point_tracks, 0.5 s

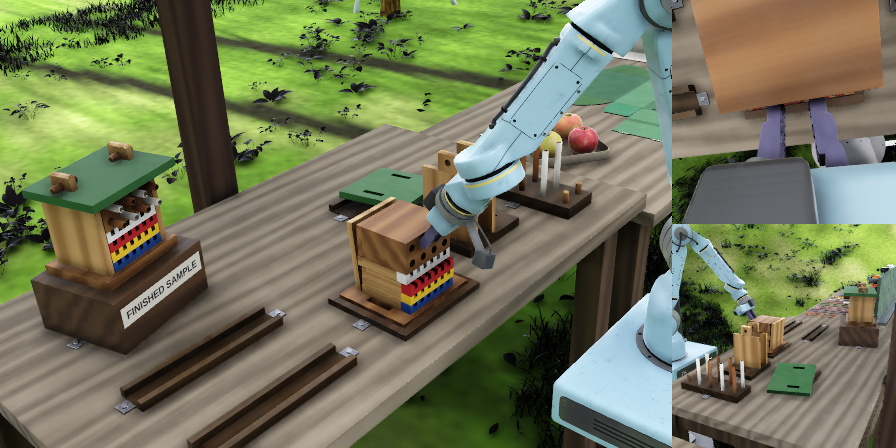R 148 25 1273, -36 55 75, 70 -38 61, 19. Base. Camera 771, -8 -88 -47
0: (463.5, 195.8, 1.183)
1: (419.6, 243.7, 1.261)
2: (435.0, 234.1, 1.285)
base: (0.000, 0.000, 0.000)

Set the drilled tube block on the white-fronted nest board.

0: (466.6, 193.5, 1.176)
1: (422.9, 242.0, 1.255)
2: (437.4, 233.1, 1.277)
